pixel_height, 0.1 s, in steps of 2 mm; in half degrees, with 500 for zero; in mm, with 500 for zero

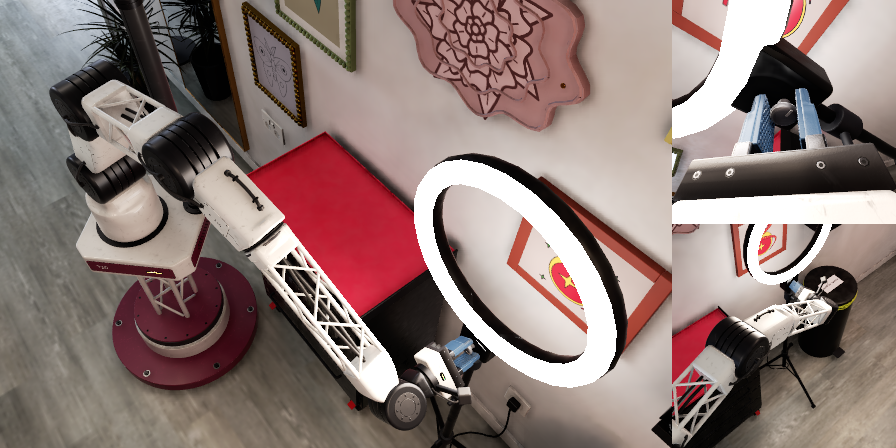R 235 1159 544, 81 0 59, 42 71 -57, 25. Camera 2095, -3 80 60, 100 3 0

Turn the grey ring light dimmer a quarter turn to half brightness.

R466348468500500500525
